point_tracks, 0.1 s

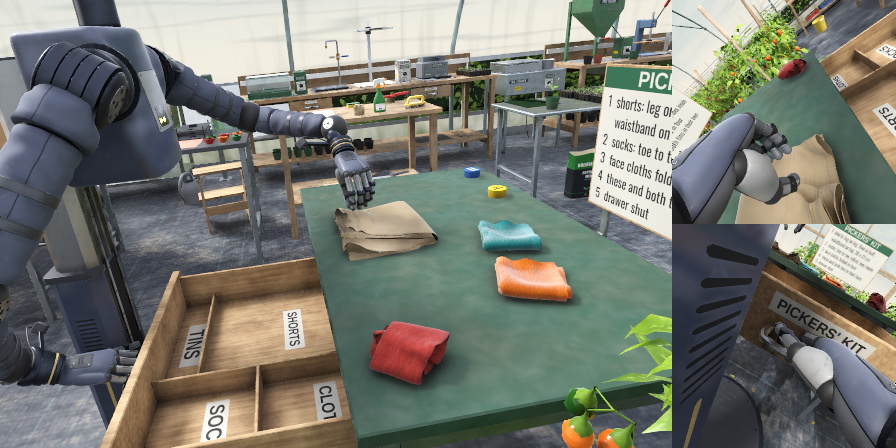R -450 341 953, 35 71 61, 89 -46 4, 0, tips 64 96 80, 24 87 108, 5 84 111, -13 79 106, -30 104 102. L 41 -51 1132, 15 97 18, -28 -14 95, 27, tips 15 -26 124, 21 -67 125, 4 -68 125, -13 -68 122, -28 -70 109. Base. Camera 1317, -9 -92 -38
0: (87.3, 351.5, 0.880)
1: (121.4, 383.7, 0.952)
2: (129.8, 379.3, 0.953)
3: (0.064, 0.096, 0.080)
4: (0.024, 0.087, 0.108)
5: (0.005, 0.084, 0.111)
6: (-0.013, 0.079, 0.106)
7: (-0.030, 0.104, 0.102)
10: (344.2, 155.9, 1.110)
11: (348.2, 202.0, 1.154)
12: (354.0, 203.7, 1.110)
13: (0.015, -0.026, 0.124)
14: (0.021, -0.067, 0.125)
15: (0.004, -0.068, 0.125)
16: (-0.013, -0.068, 0.122)
17: (-0.028, -0.070, 0.109)
base: (0.000, 0.000, 0.000)

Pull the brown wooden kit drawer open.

0: (83.3, 351.7, 0.877)
1: (118.5, 383.4, 0.950)
2: (126.9, 378.9, 0.951)
3: (0.065, 0.096, 0.080)
4: (0.023, 0.080, 0.105)
7: (-0.034, 0.097, 0.106)
10: (343.9, 155.8, 1.109)
11: (348.0, 201.9, 1.153)
12: (353.7, 203.6, 1.109)
14: (0.021, -0.068, 0.125)
15: (0.004, -0.068, 0.126)
